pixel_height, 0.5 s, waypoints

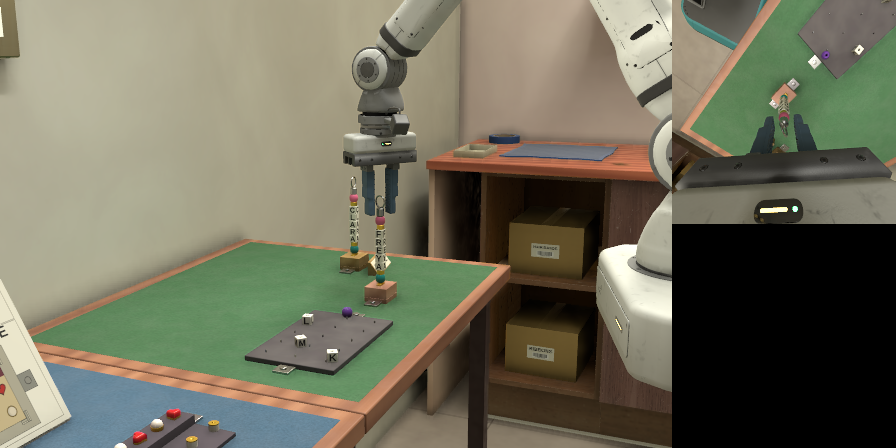R 68 272 1333, 0 100 0, -92 0 -39, 26. Base. Camera 430, 0 22 98, 100 2 0

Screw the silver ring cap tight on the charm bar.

R379206158501377500500 B499500500
